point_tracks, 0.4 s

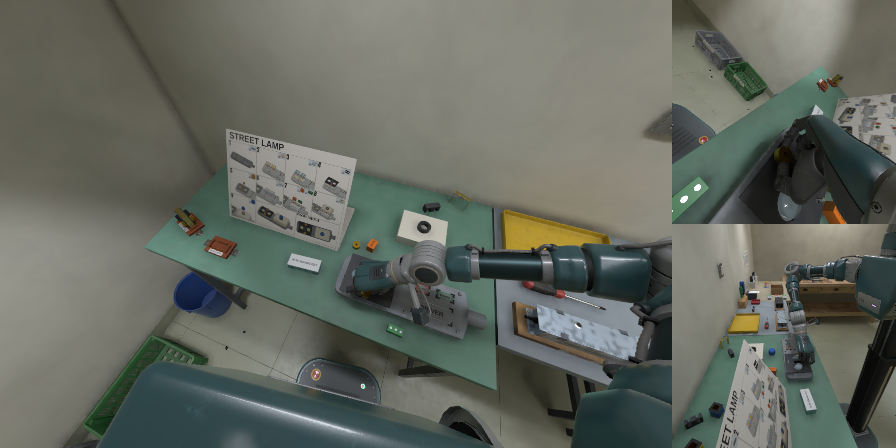R 81 188 615, -1 55 84, -99 -9 4, 8, tips 14 31 107, 21 64 110, 6 45 69, -10 42 62, -21 41 56. Base. Camera 1511, 0 -57 -82
0: (370.9, 276.4, 0.515)
1: (369.7, 292.1, 0.615)
2: (359.3, 291.0, 0.616)
3: (0.014, 0.031, 0.107)
4: (0.021, 0.064, 0.110)
5: (0.006, 0.045, 0.069)
6: (-0.010, 0.042, 0.062)
7: (-0.021, 0.041, 0.056)
base: (0.000, 0.000, 0.000)

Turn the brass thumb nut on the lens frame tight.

0: (370.7, 276.6, 0.515)
1: (370.5, 292.4, 0.615)
2: (358.3, 291.1, 0.616)
3: (0.018, 0.026, 0.106)
4: (0.018, 0.068, 0.108)
5: (0.006, 0.045, 0.068)
6: (-0.010, 0.042, 0.061)
